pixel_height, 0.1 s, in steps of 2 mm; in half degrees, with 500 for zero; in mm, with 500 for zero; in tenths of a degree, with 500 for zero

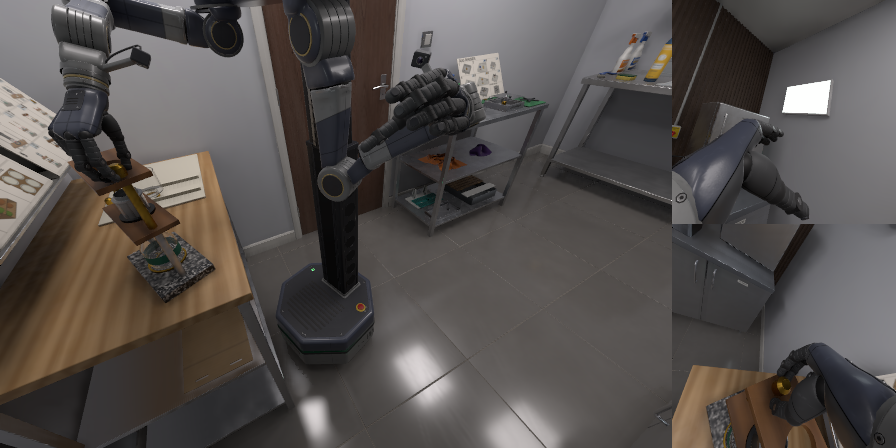R -432 206 454, -1 100 1, 0 1 -100, 32, tips 15 23 124, 23 70 125, 6 70 125, -10 40 64, -22 39 58. L 49 105 316, -85 26 -45, -18 67 72, 96, tips 15 12 123, 21 -106 124, 4 -106 125, -13 -107 122, -28 -104 102. Base. Camera 1385, -3 62 78, 100 5 0

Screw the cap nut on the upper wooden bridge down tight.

R115169590500463499499t500499500i500500500m500500500r500500502l501500501 L380126640500500500500 B500500500
